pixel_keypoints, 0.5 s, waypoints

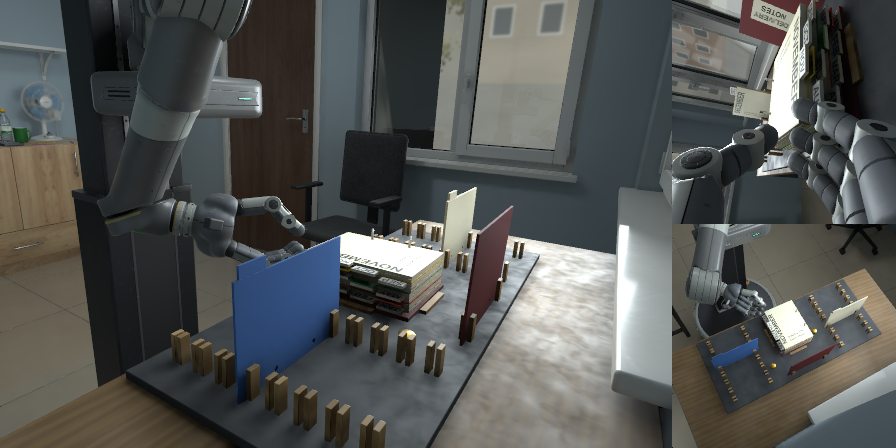R -81 26 791, 96 18 22, -19 98 0, 11, tips 0 -18 176, 30 16 178, 0 16 178, -30 15 178. Base. Camera 342, 4 -96 -27

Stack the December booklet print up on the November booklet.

R397475470464477497463505487t500500500i500500500m500500500r500500500
